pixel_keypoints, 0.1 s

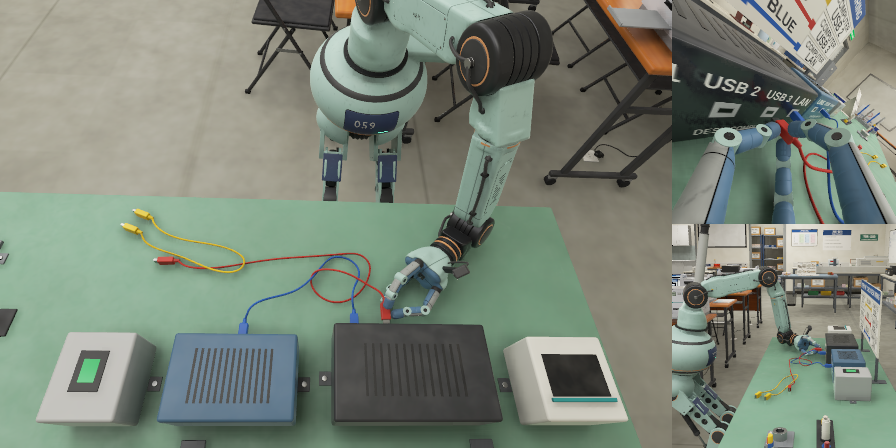R 104 157 693, -72 61 -34, -69 -67 26, 12, tips 0 -13 145, 13 6 145, -12 6 145. Base. Camera 713, 6 -53 -85

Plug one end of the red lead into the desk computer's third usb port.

R595565494561634494551619492t500499500i497500499m503500499 B500500500
